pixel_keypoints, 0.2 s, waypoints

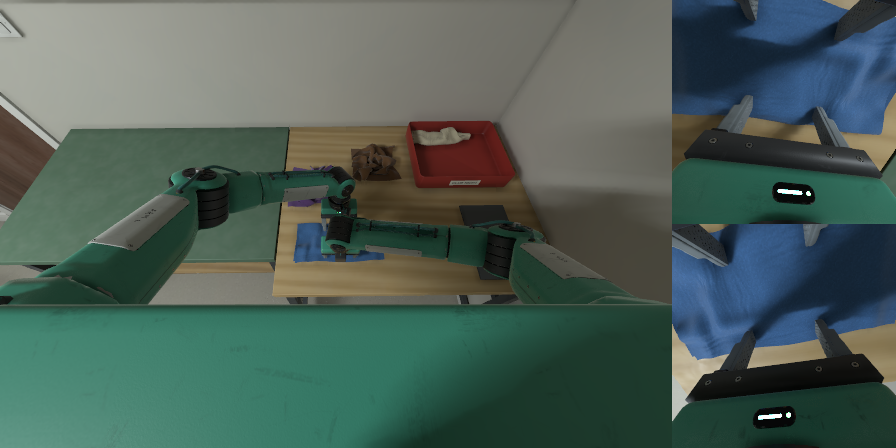R 13 99 865, 0 37 93, 100 0 0, 85. L 10 10 917, 0 62 79, -100 1 -1, 85. Base. Head 0 60. Camera 815, 0 -50 -87

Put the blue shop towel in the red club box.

R504528504489545504517545504 L502469503489504502516504502 B500500500 E500500
